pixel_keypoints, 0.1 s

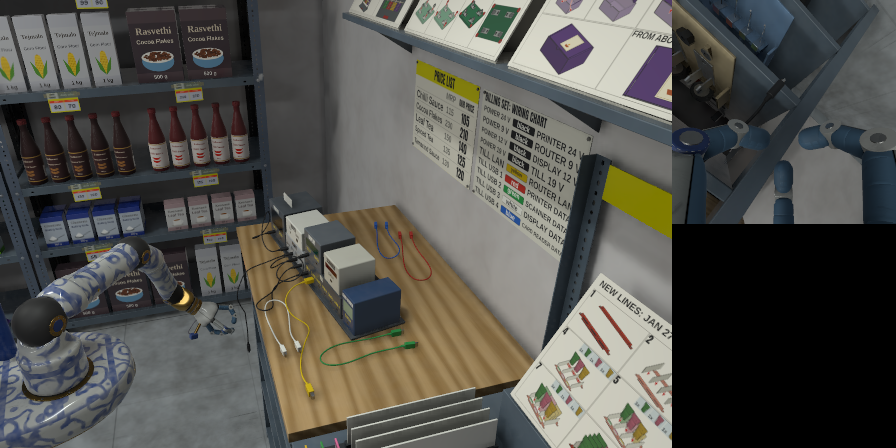R -368 372 1895, 74 55 38, -33 -20 92, 30, tips 0 -23 133, 20 12 133, -20 11 132. Base. Camera 1790, -2 -89 -46

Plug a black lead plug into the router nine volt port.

R370636507400662509398658504t500501500i500500500m500500500
